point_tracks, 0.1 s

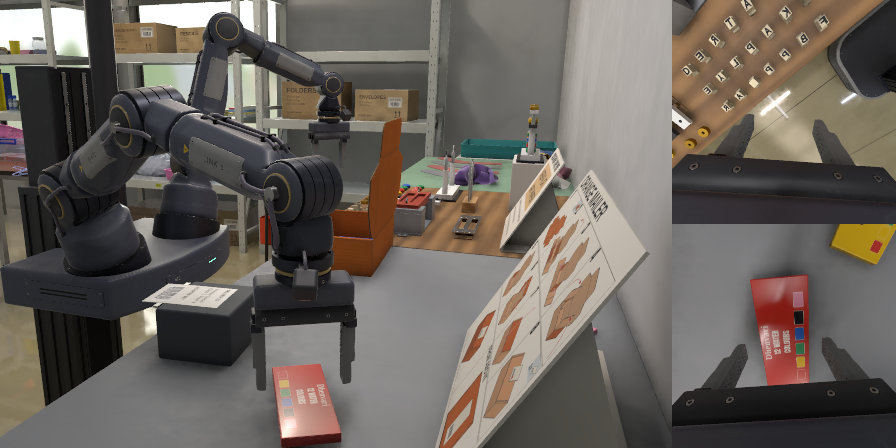R -38 178 678, -1 97 24, -99 3 -17, 89. L -20 -172 1646, 0 97 24, -89 11 -44, 70. Base. Camera 1195, 1 -97 -24
0: (302.1, 277.2, 0.649)
1: (348.0, 369.6, 0.687)
2: (256.4, 376.9, 0.668)
10: (328.2, 121.1, 1.618)
11: (313.9, 164.3, 1.627)
12: (342.0, 162.4, 1.666)
base: (0.000, 0.000, 0.000)

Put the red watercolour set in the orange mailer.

0: (302.1, 296.6, 0.654)
1: (347.9, 387.2, 0.692)
2: (256.9, 395.0, 0.674)
10: (328.1, 121.1, 1.618)
11: (313.8, 164.3, 1.627)
12: (341.9, 162.4, 1.666)
